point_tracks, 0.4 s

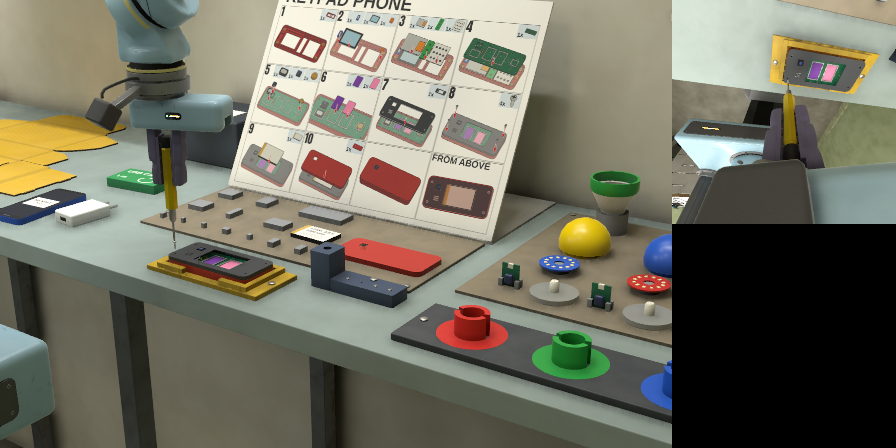R -189 -57 1089, 2 94 33, 97 7 -25, 12. Base. Camera 421, -2 -94 -34
0: (155.4, 63.1, 1.050)
1: (150.4, 170.8, 1.093)
2: (176.9, 172.4, 1.085)
base: (0.000, 0.000, 0.000)

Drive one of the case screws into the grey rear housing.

0: (155.0, 63.4, 1.048)
1: (154.5, 172.2, 1.087)
2: (172.6, 171.8, 1.087)
